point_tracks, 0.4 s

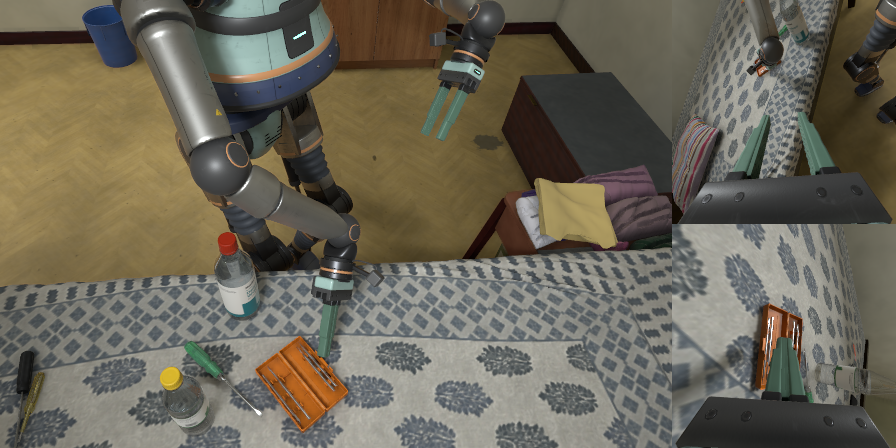R -22 238 881, -16 99 -2, -52 -10 -85, 0. L 196 -184 927, -40 90 18, -43 -35 83, 40. Camera 896, 3 -64 -77
0: (333.1, 286.0, 0.884)
1: (326.0, 348.1, 0.890)
2: (320.3, 349.4, 0.873)
10: (460.2, 73.0, 0.906)
11: (424.4, 127.8, 0.952)
12: (442.7, 133.6, 0.902)

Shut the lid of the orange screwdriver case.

0: (333.7, 287.4, 0.898)
1: (328.3, 348.2, 0.908)
2: (319.3, 350.3, 0.881)
10: (460.1, 73.0, 0.906)
11: (424.4, 127.8, 0.952)
12: (442.7, 133.6, 0.902)
